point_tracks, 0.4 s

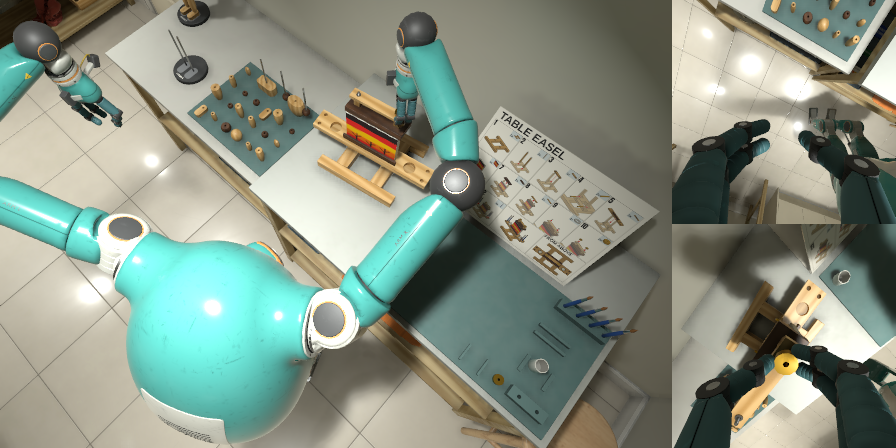R 157 -274 974, 2 36 93, 6 93 -36, 18, tips 0 -18 145, 12 16 146, -12 19 146. L -546 -251 965, 2 36 93, 95 30 -13, 30, tips 0 25 146, 12 -23 147, -12 -23 147. Base. Camera 1102, -2 -36 -93
0: (407.2, 74.8, 0.862)
1: (399.2, 103.0, 0.981)
2: (401.1, 116.3, 0.968)
3: (0.000, -0.018, 0.145)
4: (0.012, 0.016, 0.146)
5: (-0.012, 0.019, 0.146)
10: (75.4, 83.8, 0.853)
11: (115.7, 120.8, 0.961)
12: (97.3, 115.2, 0.968)
13: (0.000, 0.025, 0.146)
14: (0.012, -0.023, 0.147)
15: (-0.012, -0.023, 0.147)
base: (0.000, 0.000, 0.000)

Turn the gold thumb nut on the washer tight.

0: (408.8, 75.6, 0.862)
1: (404.9, 107.7, 0.977)
2: (397.9, 112.7, 0.972)
3: (0.000, -0.012, 0.143)
4: (0.012, 0.012, 0.145)
5: (-0.012, 0.013, 0.145)
10: (75.4, 83.8, 0.853)
11: (115.7, 120.8, 0.961)
12: (97.4, 115.2, 0.968)
